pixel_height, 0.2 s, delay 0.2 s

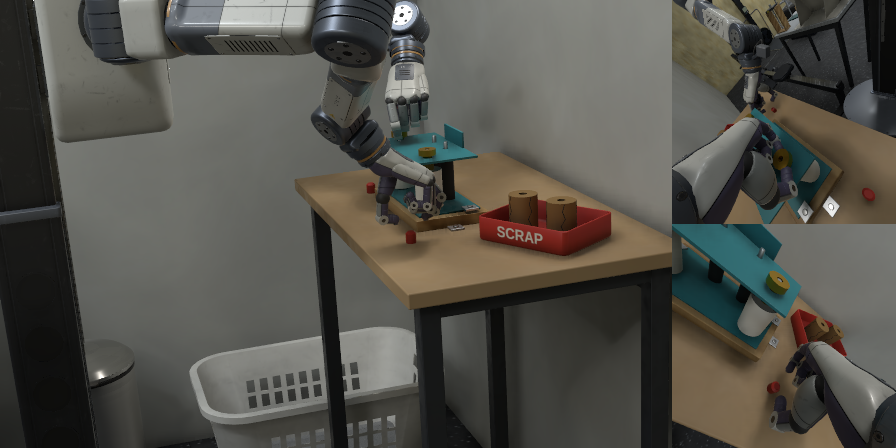R 82 510 1715, 0 100 0, 98 0 22, 22, tips 16 21 106, 17 73 108, 7 43 74, -10 40 66, -22 39 59. L 85 425 1974, 0 100 0, 15 0 99, 12, tips 17 -28 106, 17 -65 108, 6 -45 63, -10 -42 56, -22 -42 51. Base. Camera 540, -2 28 96, 100 8 0

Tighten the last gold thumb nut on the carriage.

R410224031500500500500t500500500m500500500r500500499l500500499 L399140115500605499488t501492496i502510496m500500500r500500500l500500500 B500500500
